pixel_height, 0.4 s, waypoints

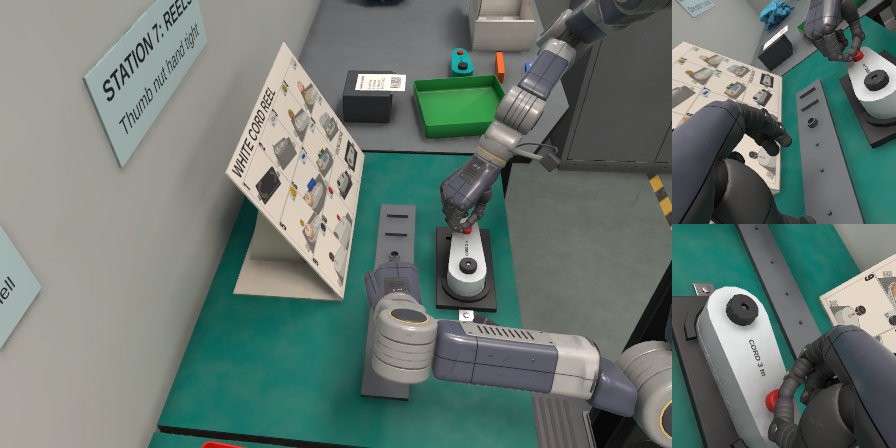R 205 729 745, 0 100 0, -83 0 -56, 0, tips 17 40 106, 19 51 107, 7 44 70, -10 40 62, -22 39 56. L 62 672 522, 0 94 34, -1 34 -94, 65, tips 15 -7 125, 24 -87 126, 7 -86 125, -10 -40 66, -21 -39 60. Base. Camera 794, -4 69 73, 100 6 0

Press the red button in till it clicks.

R464232052500500500500t502517489i503485490m500500497r500502497l501501498 L400304122500500500501t500500500i500500500m500500500r500500499l500500500 B500500500
